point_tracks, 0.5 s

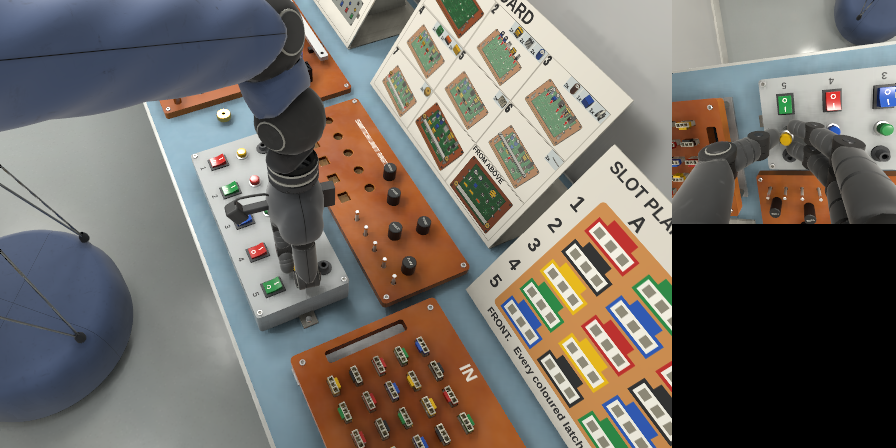R -52 61 803, -1 66 75, -27 -73 63, 8, tips 0 -16 177, 15 14 178, -15 15 178. Base. Camera 779, 1 -56 -83
0: (294.8, 208.8, 0.713)
1: (300.8, 274.2, 0.794)
2: (296.3, 258.8, 0.812)
3: (0.000, -0.016, 0.177)
4: (0.015, 0.014, 0.178)
5: (-0.015, 0.015, 0.178)
base: (0.000, 0.000, 0.000)

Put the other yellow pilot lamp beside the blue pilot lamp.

0: (294.4, 210.6, 0.716)
1: (299.9, 273.0, 0.800)
2: (296.6, 262.1, 0.812)
3: (0.000, -0.012, 0.175)
4: (0.015, 0.010, 0.177)
5: (-0.015, 0.011, 0.177)
